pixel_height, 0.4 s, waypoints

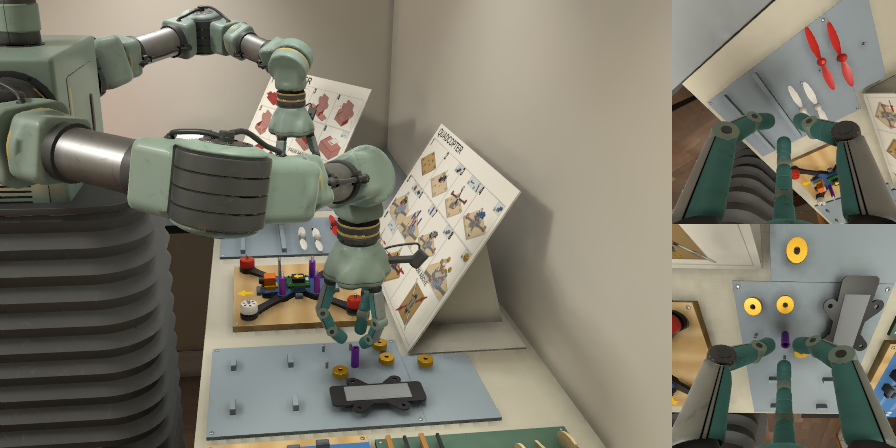R 38 517 874, 1 100 0, -37 0 -93, 24, tips 0 -20 146, 18 10 147, -17 10 146. L -87 442 1400, 0 100 0, 100 0 7, 25, tips 0 21 147, 18 -10 147, -18 -10 146. Base. Camera 572, 1 37 93, 100 -2 0

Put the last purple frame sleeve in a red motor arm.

R355344035500500501499t500501500i500500500m500500500 L291174131500500500501t500500500i500500499m500500500 B500500500
